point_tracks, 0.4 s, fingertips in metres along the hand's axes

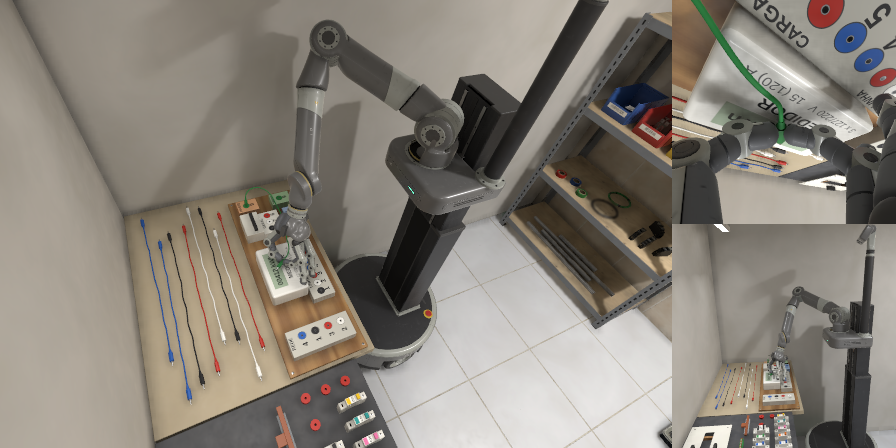R -172 125 1192, -29 88 39, 88 40 -26, 4, tips 0 -18 158, 30 97 175, 0 10 161, -30 96 175. Base. Camera 1952, 11 -64 -76
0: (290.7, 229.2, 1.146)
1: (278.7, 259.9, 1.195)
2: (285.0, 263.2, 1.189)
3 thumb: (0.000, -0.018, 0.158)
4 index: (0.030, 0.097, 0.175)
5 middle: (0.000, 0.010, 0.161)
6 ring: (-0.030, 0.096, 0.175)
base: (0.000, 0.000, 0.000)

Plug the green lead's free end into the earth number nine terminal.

0: (290.8, 225.9, 1.133)
1: (279.1, 257.3, 1.182)
2: (284.4, 260.0, 1.177)
3 thumb: (0.000, -0.014, 0.156)
4 index: (0.030, 0.094, 0.176)
5 middle: (0.000, 0.003, 0.156)
6 ring: (-0.030, 0.095, 0.176)
